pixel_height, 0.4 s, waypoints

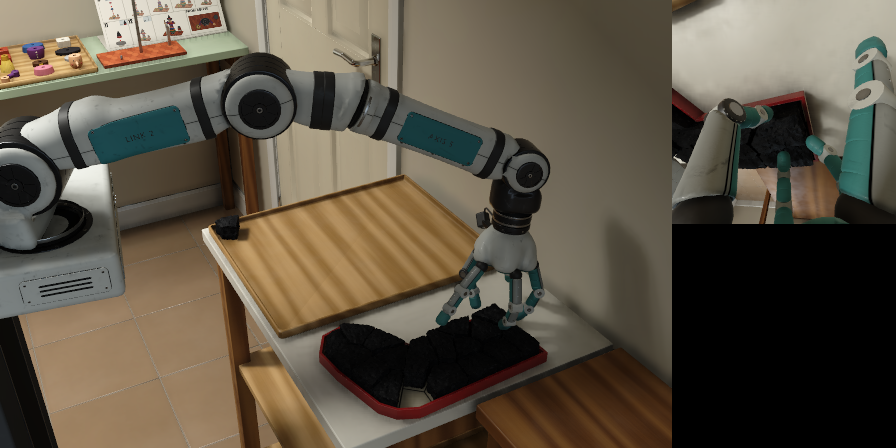R 239 796 1014, -10 99 -12, 75 -1 -66, 57, tips 0 -35 147, 106 -34 135, 22 30 146, -22 30 146, -106 -34 135. Base. Camera 849, -2 52 85, 100 3 0

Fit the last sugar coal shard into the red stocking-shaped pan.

R488302064500500500509t500494500i504498496m502503500r498503500l495499496 B500500500
